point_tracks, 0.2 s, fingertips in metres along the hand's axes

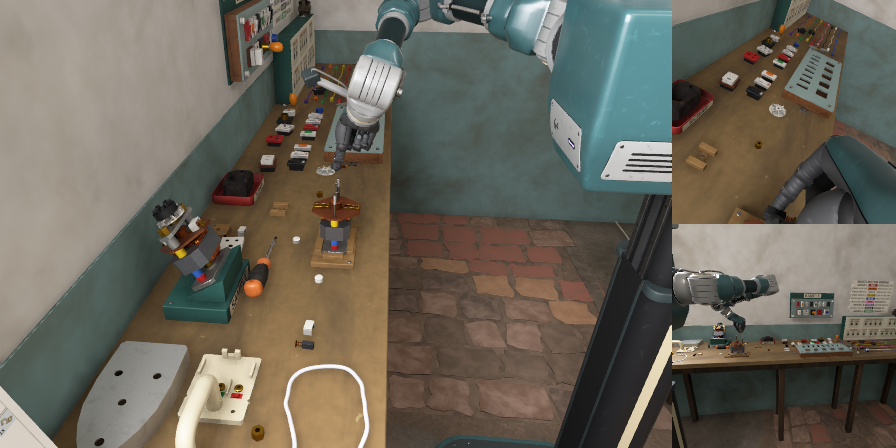R 4 -121 987, -27 81 51, 9 -51 86, 0, tips 15 37 123, 16 55 125, 6 45 63, -10 43 56, -22 42 50. Base. Camera 1375, 0 -86 -51
0: (354.7, 103.2, 0.926)
1: (336.4, 163.0, 0.979)
2: (337.3, 158.8, 0.996)
3 thumb: (0.015, 0.037, 0.123)
4 index: (0.016, 0.055, 0.125)
5 middle: (0.006, 0.045, 0.063)
6 ring: (-0.010, 0.043, 0.056)
7 little: (-0.022, 0.042, 0.050)
base: (0.000, 0.000, 0.000)

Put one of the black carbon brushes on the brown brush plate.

0: (365.5, 117.2, 0.910)
1: (347.0, 177.4, 0.963)
2: (347.7, 173.0, 0.980)
3 thumb: (0.016, 0.045, 0.121)
4 index: (0.018, 0.047, 0.121)
6 ring: (-0.010, 0.042, 0.056)
7 little: (-0.022, 0.042, 0.051)
